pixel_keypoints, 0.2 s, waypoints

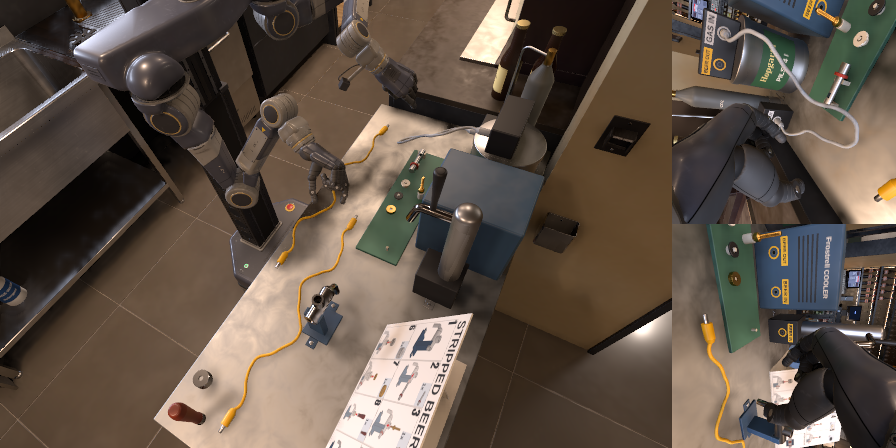R -17 -63 934, 0 97 23, 100 3 -9, 34, tips 15 13 125, 14 81 126, 6 43 74, -10 40 66, -21 39 59. L 199 -359 1110, 40 18 90, -71 -56 43, 34, tips 15 -13 124, 15 -80 126, 6 -43 74, -10 -40 66, -21 -39 60. Base. Camera 893, -9 -56 -83

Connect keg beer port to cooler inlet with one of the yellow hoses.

R481409508463478513487484507t500500500m500500500r500500500l500500500 L545300529550317527566329526t500500500i500500500m500500499r500500500l501500499
